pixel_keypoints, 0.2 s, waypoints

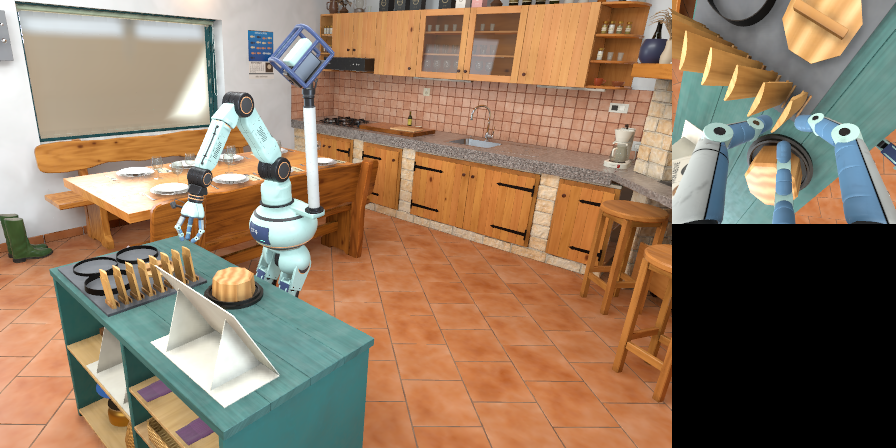R -594 56 1879, -23 96 13, 65 5 76, 30, tips 0 -24 146, 20 11 146, -20 11 146. Base. Camera 897, 3 -94 -34

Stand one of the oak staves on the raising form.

R358475501347518501358519501t500500500i500501500m500501500 B512499500
